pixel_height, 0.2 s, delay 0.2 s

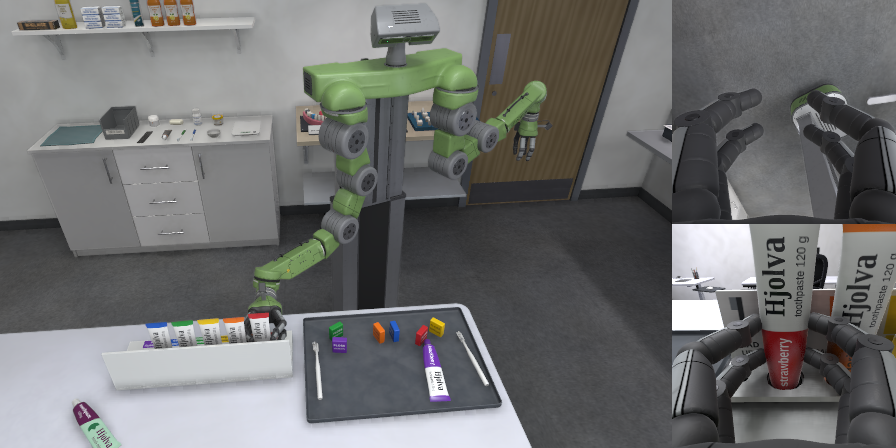R -199 911 842, 8 1 -100, -100 -1 -8, 36, tips 18 -25 146, 18 27 146, -18 25 146, -18 -24 146. L 743 818 1751, 0 100 0, -10 0 -99, 40, tips 18 28 147, 18 -28 147, -18 -28 146, -18 28 147. Base. Camera 1005, -1 55 84, 100 1 0

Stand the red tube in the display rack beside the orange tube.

R263344085501500500485t500512497i500482494m500483495r500515495 L521153187500500500501t500500500i500500500m500500500r500500500 B500500500
